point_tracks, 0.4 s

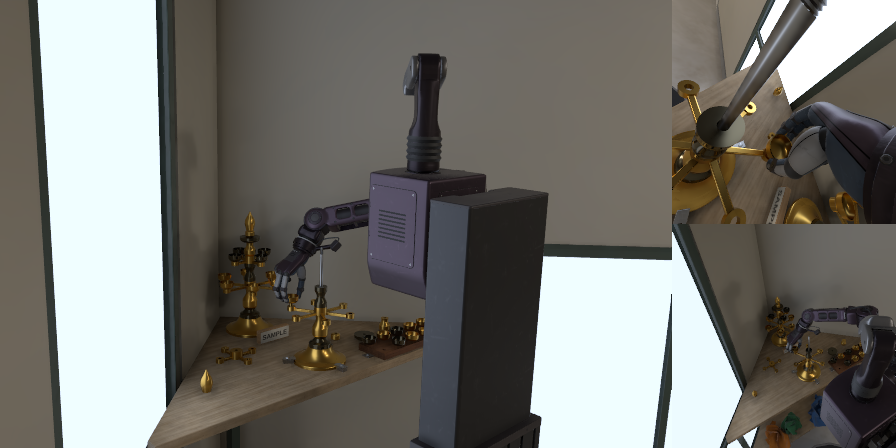R -112 182 1807, -2 98 21, -73 13 -67, 31, tips 13 17 104, 20 61 105, 5 61 105, -9 36 47, -18 35 43. Base. Camera 704, 2 -98 -20
0: (290.9, 249.1, 1.782)
1: (298.3, 293.2, 1.824)
2: (282.8, 297.2, 1.790)
3: (0.013, 0.017, 0.104)
4: (0.020, 0.061, 0.105)
5: (0.005, 0.061, 0.105)
6: (-0.009, 0.036, 0.047)
7: (-0.018, 0.035, 0.043)
base: (0.000, 0.000, 0.000)

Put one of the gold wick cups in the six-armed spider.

0: (291.0, 250.7, 1.783)
1: (296.1, 295.3, 1.820)
2: (285.2, 298.2, 1.796)
3: (0.014, 0.030, 0.102)
4: (0.019, 0.055, 0.104)
5: (0.005, 0.055, 0.103)
